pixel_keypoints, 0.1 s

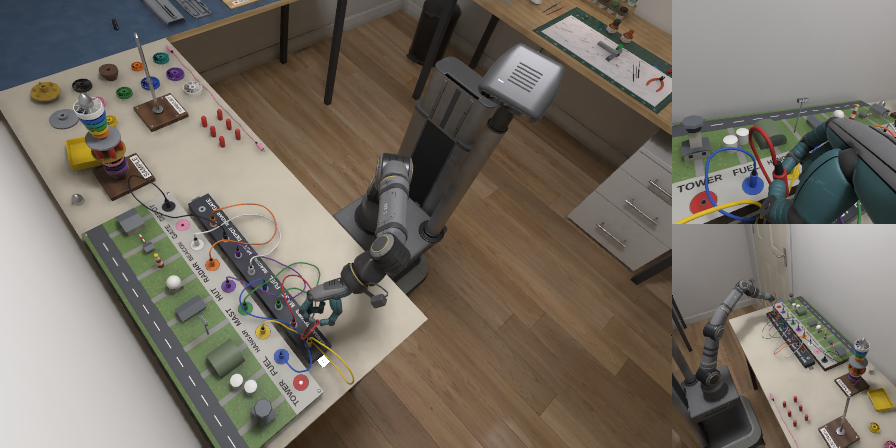R -42 208 872, -23 90 37, -97 -22 -7, 2, tips 15 28 90, 15 48 92, 6 37 53. Base. Camera 987, 13 -53 -84

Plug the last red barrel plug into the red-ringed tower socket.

R490614509480694485472692486t501508496i501493496m500500500
